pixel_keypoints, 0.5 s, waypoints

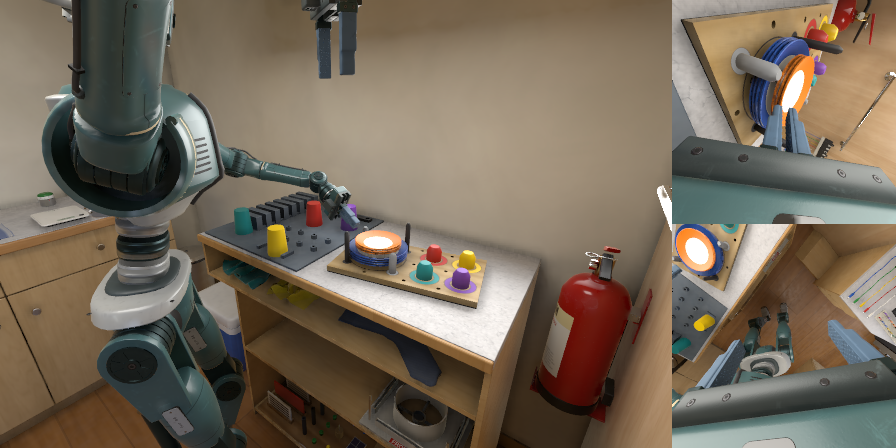R -2 -240 510, 2 93 37, 29 35 -89, 110. L 60 -3 1076, 59 69 -42, 32 -68 -66, 7. Base. Camera 1341, -2 -93 -37

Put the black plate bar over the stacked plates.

R496135500 L478408577491447594489453605
